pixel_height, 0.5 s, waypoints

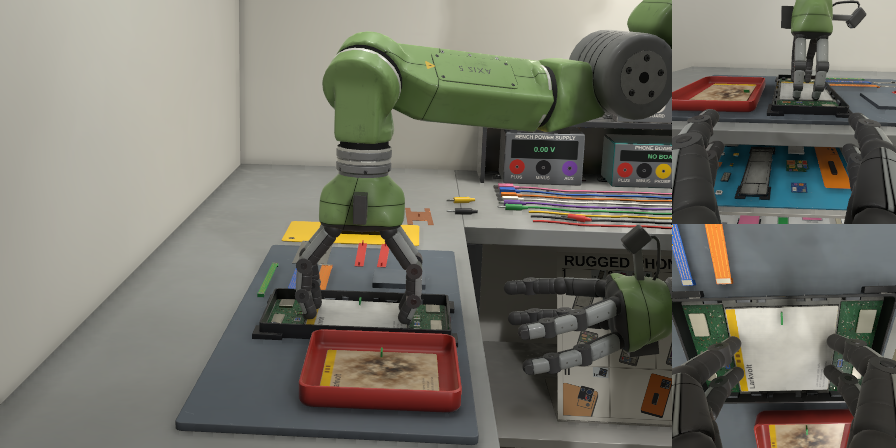R 31 351 1064, -1 100 -1, 100 1 -8, 87, tips 18 -51 147, 18 52 147, -18 51 147, -18 -53 147. L 206 351 1009, -98 17 7, 7 0 100, 126, tips 18 74 147, 18 -74 147, -18 -74 146, -18 74 147. Base. Camera 379, 0 24 97, 100 -1 0

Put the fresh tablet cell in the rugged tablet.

R358305027501500499506t500497500i500503500m500504500r500497500 L524323027t500500500i500501500m500500500r500500501 B500500500
